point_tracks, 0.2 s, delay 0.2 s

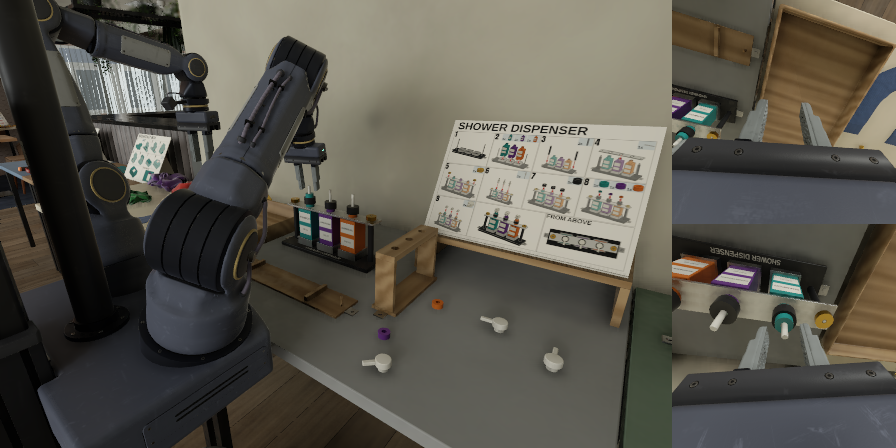R -77 -111 1041, 9 87 49, -91 -13 39, 37. L -360 -181 986, 2 94 35, -88 -14 46, 38. Base. Camera 444, -2 -94 -35
0: (302.6, 143.6, 0.983)
1: (316.9, 185.2, 1.030)
2: (299.5, 183.5, 1.053)
10: (195.5, 110.4, 0.945)
11: (195.0, 155.9, 0.999)
12: (210.2, 157.2, 0.973)
base: (0.000, 0.000, 0.000)

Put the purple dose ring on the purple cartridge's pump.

0: (307.2, 119.3, 0.918)
1: (322.0, 164.6, 0.969)
2: (302.2, 163.8, 0.985)
10: (195.5, 110.5, 0.944)
11: (194.9, 155.9, 0.999)
12: (210.2, 157.3, 0.973)
